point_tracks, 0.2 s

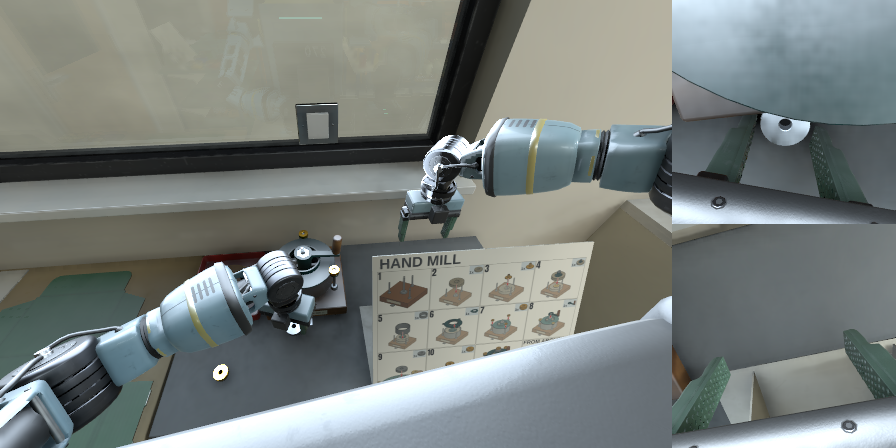R 215 24 646, 1 71 70, 100 -8 6, 98. L -104 242 628, 0 71 70, 97 18 -18, 47. Base. Head -12 45. Camera 1436, 0 -71 -71
0: (434.6, 194.3, 0.562)
1: (398.7, 234.8, 0.643)
2: (445.7, 231.0, 0.649)
10: (284.9, 299.2, 0.543)
11: (304.8, 328.1, 0.622)
12: (278.6, 321.1, 0.634)
base: (0.000, 0.000, 0.000)
head: (-0.210, 0.785)

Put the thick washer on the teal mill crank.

0: (434.7, 194.2, 0.562)
1: (398.8, 234.7, 0.642)
2: (445.8, 230.8, 0.649)
10: (285.3, 300.9, 0.548)
11: (305.1, 329.3, 0.627)
12: (279.1, 322.4, 0.639)
head: (-0.208, 0.785)
